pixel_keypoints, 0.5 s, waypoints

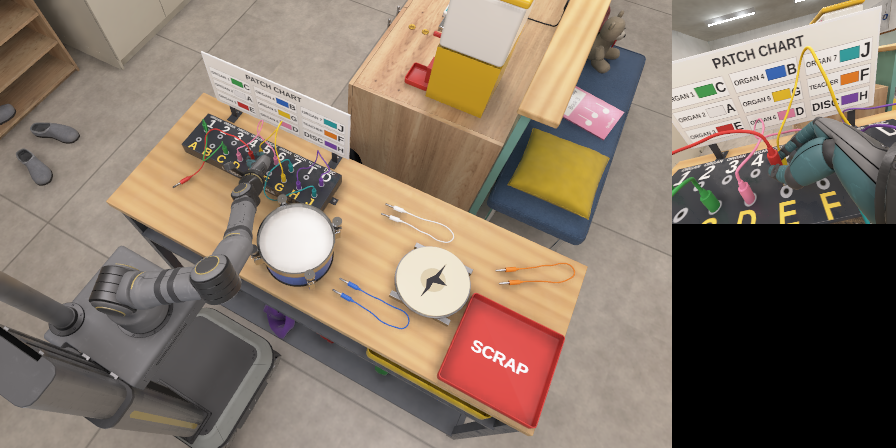R -256 -207 1397, -50 -38 78, 81 -53 26, 2, tips 12 28 104, 13 49 106, 6 38 52. Base. Camera 1259, 0 -45 -89

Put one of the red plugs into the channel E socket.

R431415503414400503417397501t501512496i502486495m500500501 B500500500
